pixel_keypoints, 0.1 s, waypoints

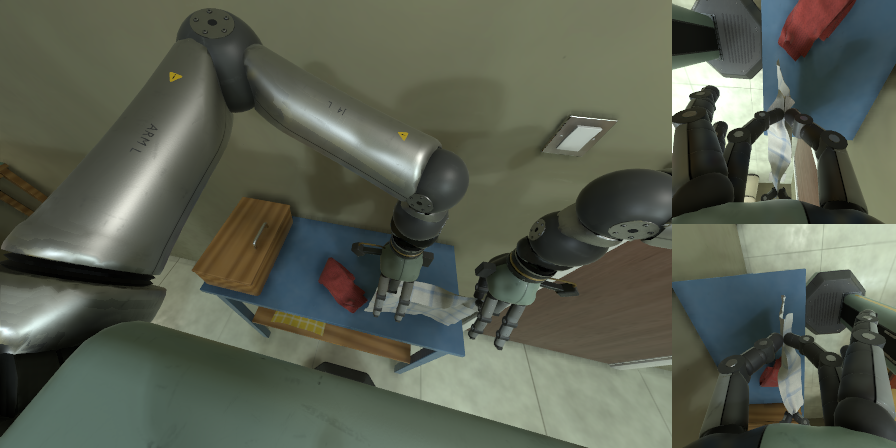R 317 164 491, 0 62 79, -24 76 -60, 0, tips 0 -10 145, 23 86 142, 0 7 146, -23 78 145. L 127 130 518, 1 62 79, 23 -77 60, 0, tips 0 10 146, 23 -78 145, 0 -7 148, -23 -78 145. Base. Camera 728, 0 -62 -78

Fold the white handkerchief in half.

R675575501642603502643616502t500525486i500504498m500466477r500500500 L565542500554576500553588500t500472483i500500500m500540472r500500500 B500500500
